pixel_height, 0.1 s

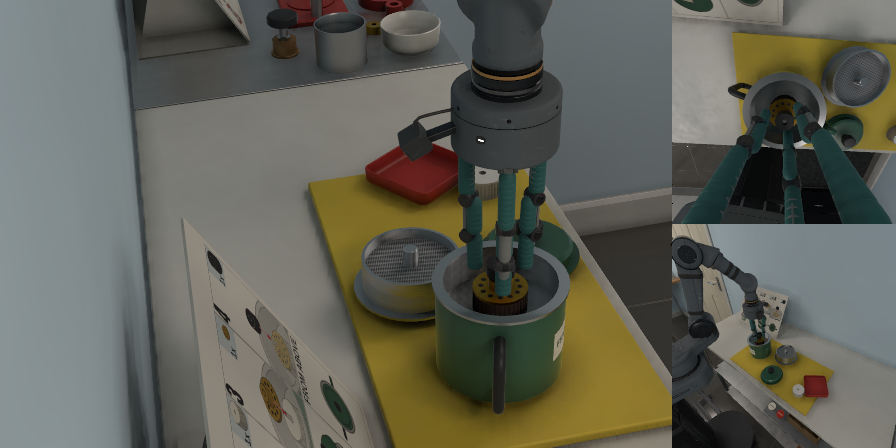R 124 669 902, 0 100 0, -84 0 54, 42. Base. Camera 815, -3 56 83, 100 6 0

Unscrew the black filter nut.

R500263146500500500474 B500500500
